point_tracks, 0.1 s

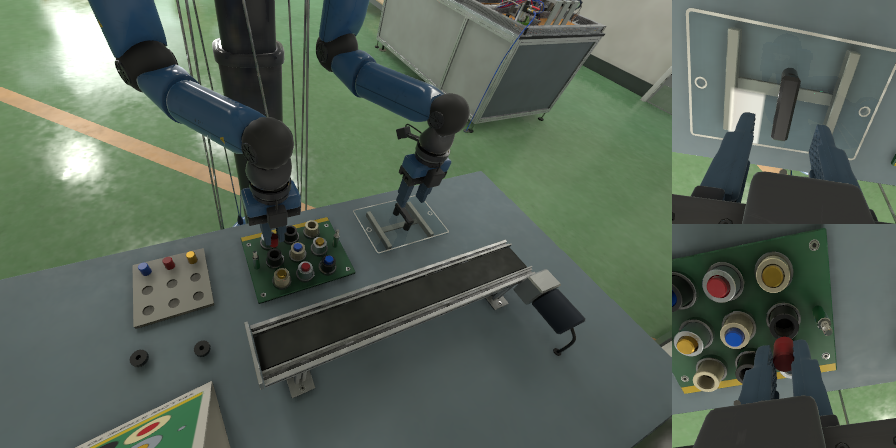R -128 23 622, -12 64 76, -91 23 -33, 17. L 184 -64 741, -11 63 77, -92 23 -33, 46. Base. Camera 614, 12 -64 -76
0: (269.7, 192.4, 0.531)
1: (281.1, 232.1, 0.628)
2: (263.5, 236.4, 0.616)
10: (427.4, 157.7, 0.648)
11: (398.8, 199.7, 0.730)
12: (421.6, 194.2, 0.751)
base: (0.000, 0.000, 0.000)

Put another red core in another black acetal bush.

0: (269.8, 194.6, 0.534)
1: (277.2, 234.6, 0.629)
2: (267.6, 237.0, 0.623)
10: (427.5, 157.7, 0.649)
11: (398.9, 199.7, 0.730)
12: (421.6, 194.2, 0.751)
